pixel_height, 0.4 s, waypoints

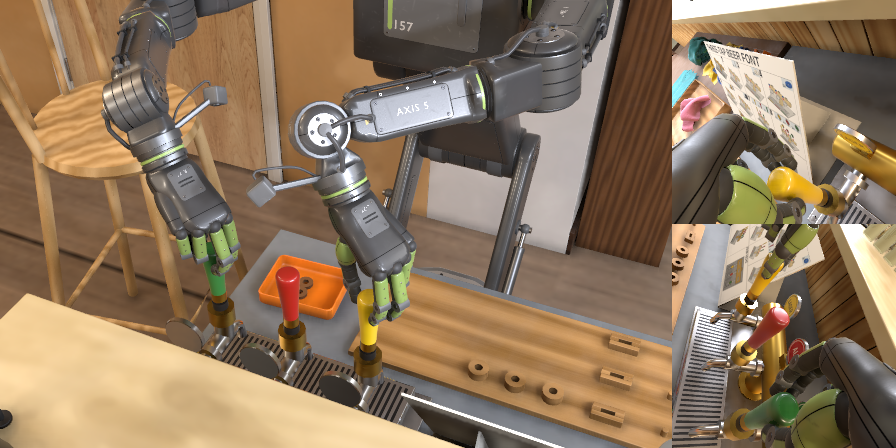R -175 736 803, 0 100 0, 65 0 -76, 25, tips 15 25 125, 24 64 126, 7 65 126, -10 40 66, -22 39 60. L 25 736 712, 0 100 0, -65 0 76, 26, tips 15 -26 124, 24 -67 125, 6 -67 126, -10 -40 66, -22 -39 59. Base. Camera 985, -1 65 76, 100 2 0

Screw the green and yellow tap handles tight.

R212255248500518500482t503533487i497484493m499485492r500500496l501501496 L367303248500517500481t503469488i498517495m499518493r500500496l501499496 B500500500
